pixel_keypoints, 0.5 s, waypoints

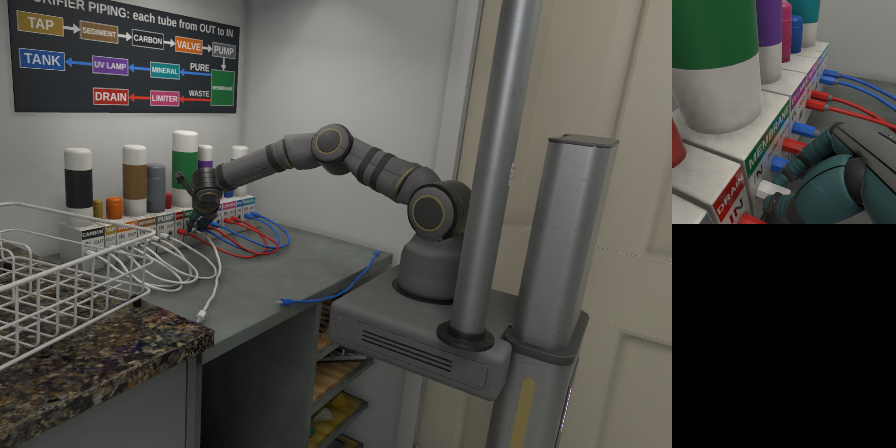R -374 11 1358, -68 61 41, 49 -4 87, 0, tips 11 33 104, 13 53 106, 6 38 53. Base. Camera 447, 9 -96 -26

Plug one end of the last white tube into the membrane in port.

R384463502354506502360506502t504525487i505473487m500500500 B500500500
